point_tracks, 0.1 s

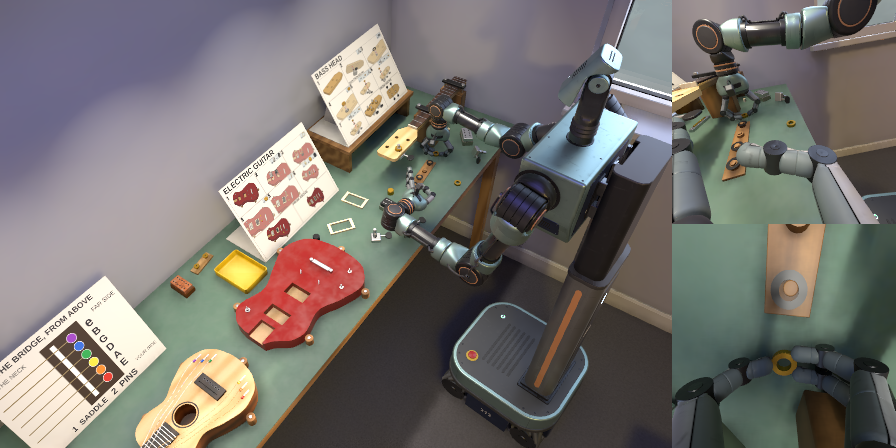R 399 -276 2230, 6 66 74, -93 -24 29, 18, tips 0 -20 130, 12 15 130, -12 15 130. L 339 -130 1962, 66 -46 60, 72 61 -33, 56, tips 0 -28 109, 12 -102 130, -12 -100 131. Base. Camera 1497, -6 -67 -74
0: (437.3, 130.2, 2.141)
1: (439.5, 154.9, 2.225)
2: (430.3, 152.9, 2.235)
3: (0.000, -0.020, 0.130)
4: (0.012, 0.015, 0.130)
5: (-0.012, 0.015, 0.130)
10: (411.8, 200.8, 1.890)
11: (439.9, 192.4, 1.949)
12: (423.1, 179.6, 1.974)
13: (0.000, -0.028, 0.109)
14: (0.012, -0.102, 0.130)
15: (-0.012, -0.100, 0.131)
base: (0.000, 0.000, 0.000)

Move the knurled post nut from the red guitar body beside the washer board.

0: (437.3, 130.2, 2.141)
1: (437.7, 154.5, 2.227)
2: (432.2, 153.3, 2.233)
3: (0.000, -0.017, 0.129)
4: (0.012, 0.013, 0.129)
5: (-0.012, 0.013, 0.129)
10: (411.7, 200.8, 1.890)
11: (439.9, 192.4, 1.949)
12: (423.0, 179.7, 1.974)
14: (0.012, -0.104, 0.129)
